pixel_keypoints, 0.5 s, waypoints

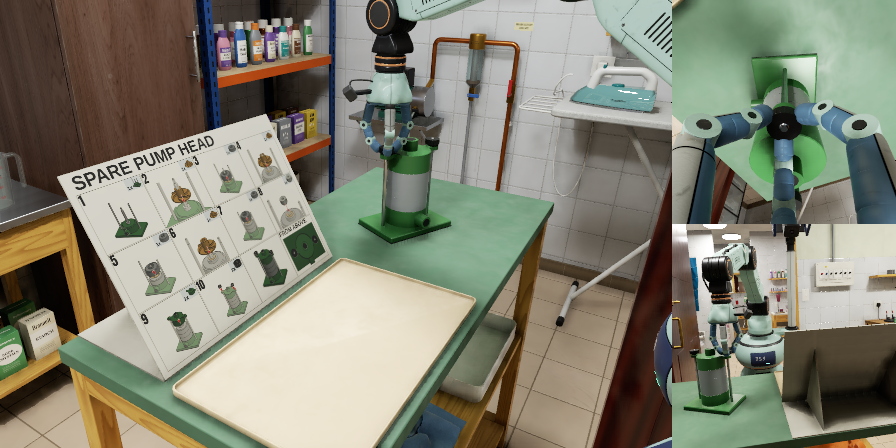R 103 -156 1077, 0 91 41, 1 -41 91, 22, tips 0 -19 146, 17 9 146, -16 9 146. Base. Camera 1296, 1 -91 -42

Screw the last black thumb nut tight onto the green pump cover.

R552294501549386507550380495t500527484i464484472m535480472 B500500500
